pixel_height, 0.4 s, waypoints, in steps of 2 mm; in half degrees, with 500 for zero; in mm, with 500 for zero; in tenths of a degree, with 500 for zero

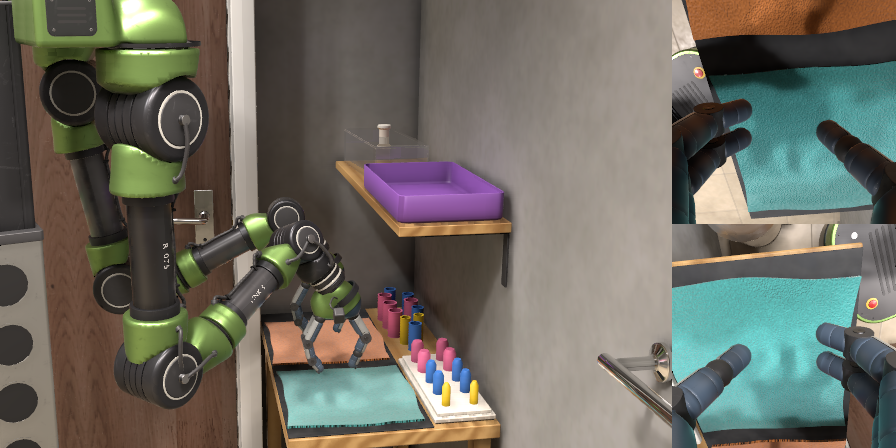R 1 625 1474, 0 100 0, -99 0 -16, 47, tips 0 -33 146, 12 31 147, -12 31 147. L -28 625 1661, -1 100 0, 100 1 -5, 46, tips 0 33 146, 12 -31 146, -12 -31 146. Base. Camera 1480, 0 24 97, 100 0 0

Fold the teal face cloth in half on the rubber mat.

R380383403500500500499t500499500i500500499m500500499 L363345404500499499501t500500500i500500500m500500500 B500500500
